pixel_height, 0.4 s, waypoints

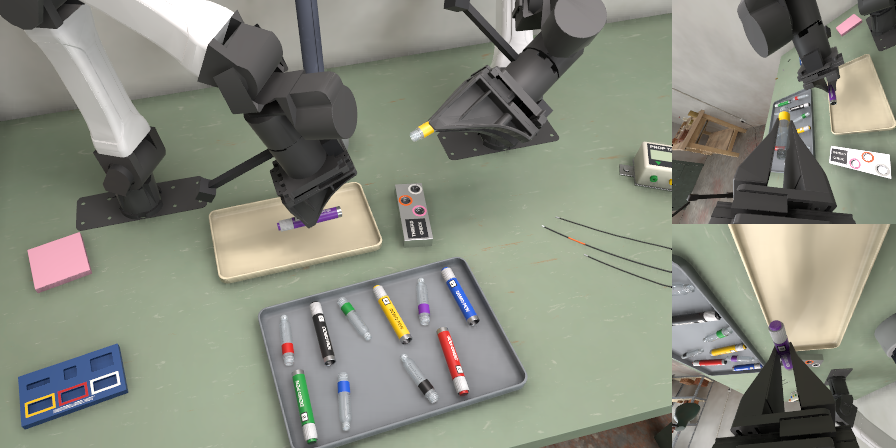R -48 637 519, 39 92 4, -28 8 96, 15. L 114 490 547, -70 35 -62, -17 76 62, 14. Camera 714, -1 78 62, 100 1 0

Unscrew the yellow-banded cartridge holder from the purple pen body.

R309231033508504505490 L440111232502499501490
